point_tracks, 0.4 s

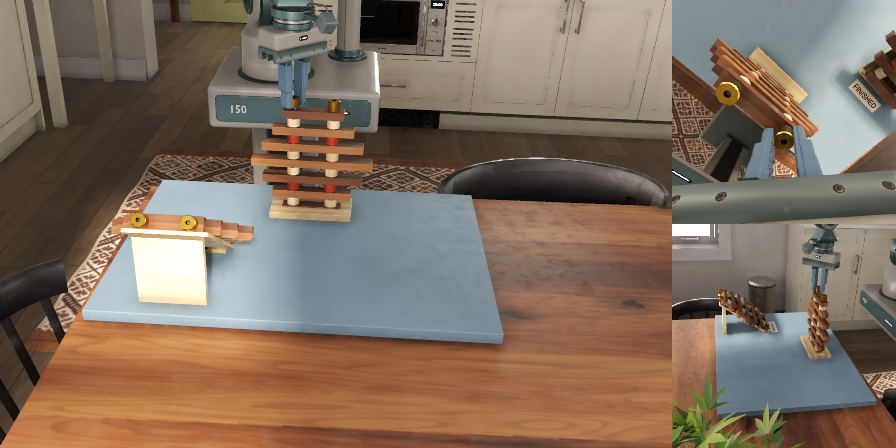R -72 -211 1236, -3 88 48, -71 31 -63, 19. Camera 1402, 3 -88 -48
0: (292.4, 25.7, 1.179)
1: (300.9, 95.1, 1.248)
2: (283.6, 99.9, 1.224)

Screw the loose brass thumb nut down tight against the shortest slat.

0: (292.3, 26.1, 1.179)
1: (303.4, 94.8, 1.252)
2: (280.8, 101.1, 1.220)
